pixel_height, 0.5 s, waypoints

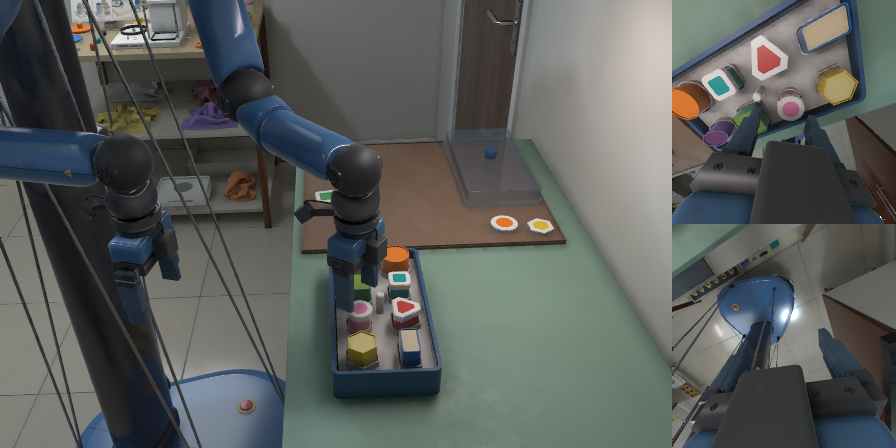R -290 627 750, 0 100 0, -23 0 -97, 94. L 15 682 813, 0 100 0, -56 0 -83, 63. Base. Camera 793, -2 56 83, 100 3 0

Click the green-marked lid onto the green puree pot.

R155292166 L341226113503466506500 B500500500
